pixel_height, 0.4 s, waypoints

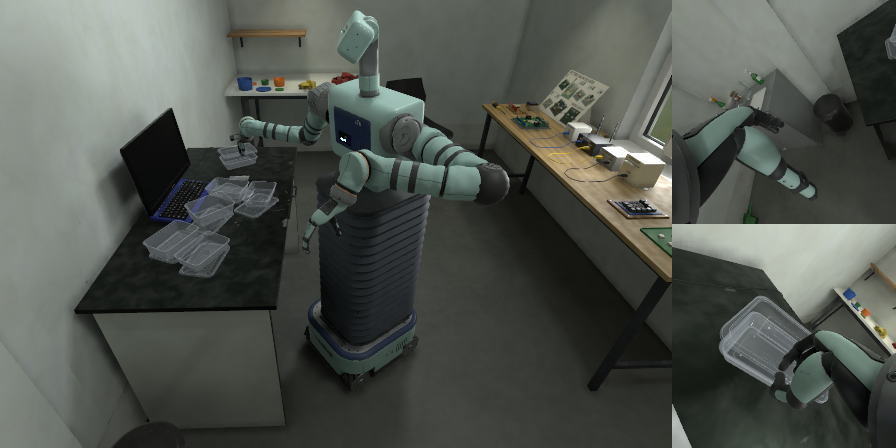R -470 813 1754, -11 99 -7, -41 2 91, 0, tips 15 29 91, 16 45 92, 6 37 56. L -33 578 754, 0 100 0, 81 0 59, 81, tips 13 10 103, 18 -89 104, 3 -90 105. Base. Camera 881, 0 57 82, 100 0 0

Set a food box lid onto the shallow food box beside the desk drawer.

R241158047497500497500t501502500i500496498m500500500 L322239303500500500500t500500500i500500500m500500500
